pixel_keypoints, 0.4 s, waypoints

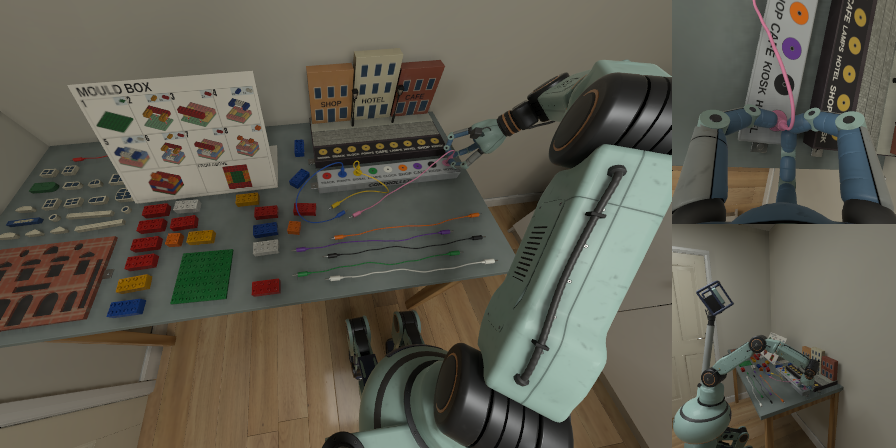R 352 -206 700, -56 31 77, 10 -90 43, 11, tips 0 -17 134, 9 7 130, -6 10 131. Base. Camera 552, 0 -50 -87

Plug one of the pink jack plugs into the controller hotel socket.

R636348468613405484611392494t500498500i504501502m494501502 B500500500
